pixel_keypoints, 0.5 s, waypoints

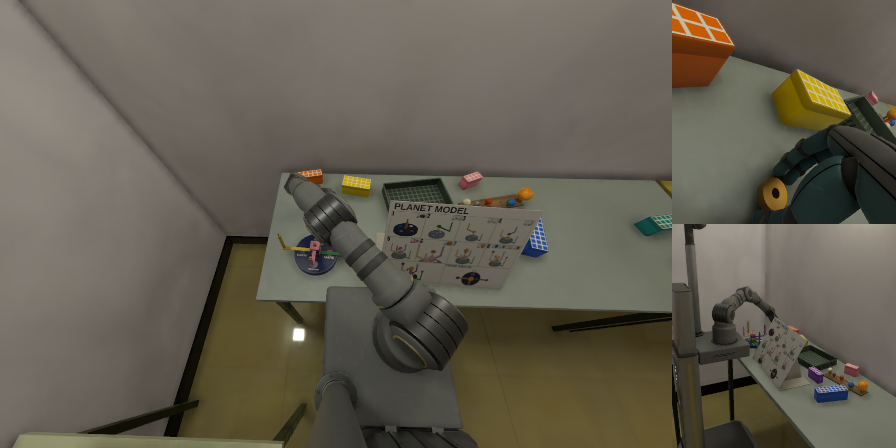R -39 -81 910, 0 51 86, 88 -41 24, 35, tips 12 15 104, 17 62 106, 3 64 105. Base. Camera 752, 0 -52 -86

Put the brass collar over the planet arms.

R488439501485472503493466498t500508500i500488500m500491500 B500500500
